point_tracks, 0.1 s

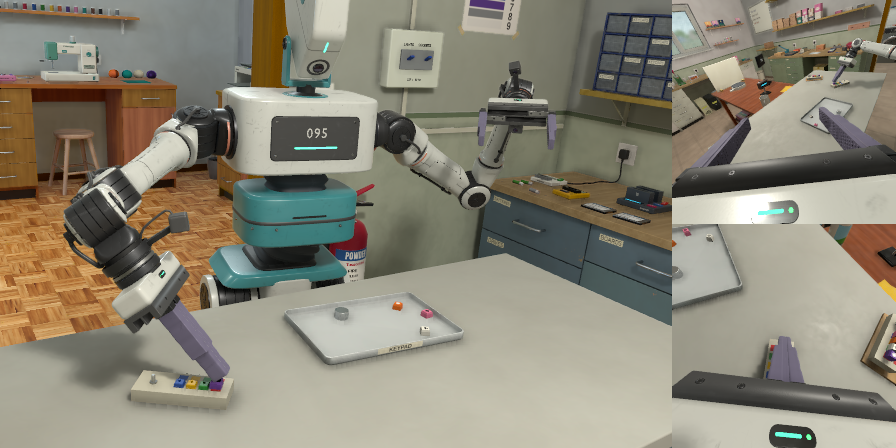R -163 199 875, 56 80 24, -6 32 -95, 0. L 375 -175 1328, -24 56 -80, -97 -8 24, 128. Base. Camera 518, 7 -95 -30
0: (161.9, 300.6, 0.847)
1: (217.9, 363.9, 0.884)
2: (214.5, 371.7, 0.866)
10: (515.8, 114.9, 1.424)
11: (478.6, 137.4, 1.346)
12: (552.1, 140.9, 1.311)
base: (0.000, 0.000, 0.000)

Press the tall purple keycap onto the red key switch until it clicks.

0: (163.2, 296.3, 0.846)
1: (219.0, 360.1, 0.883)
2: (215.6, 367.8, 0.864)
10: (515.9, 114.7, 1.424)
11: (478.6, 137.1, 1.346)
12: (552.2, 140.7, 1.311)
